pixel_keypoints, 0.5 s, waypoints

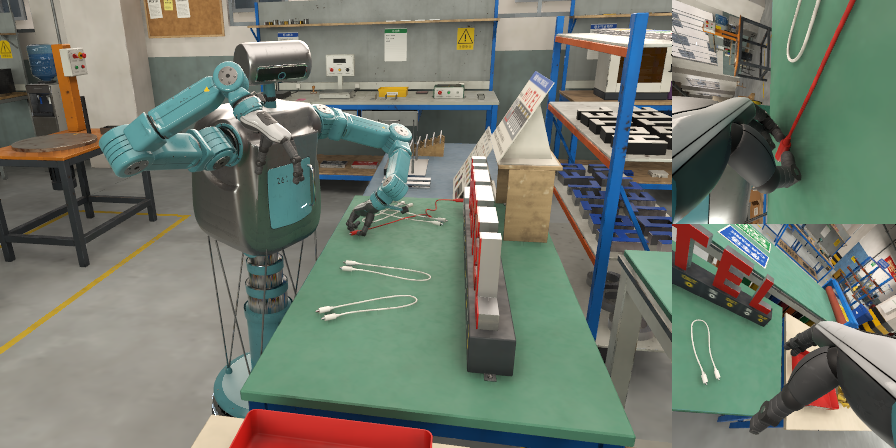R -127 -112 1184, 3 94 35, 81 18 -56, 96, tips 15 -12 123, 21 106 124, 4 106 125. L 61 38 1833, -39 92 2, 59 27 -76, 8, tips 17 -31 106, 18 -64 107, 6 -43 74. Base. Camera 675, -3 -94 -35

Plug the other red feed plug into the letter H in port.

R438341500 L531469501519518502515516498t500496501i501505501m500500500
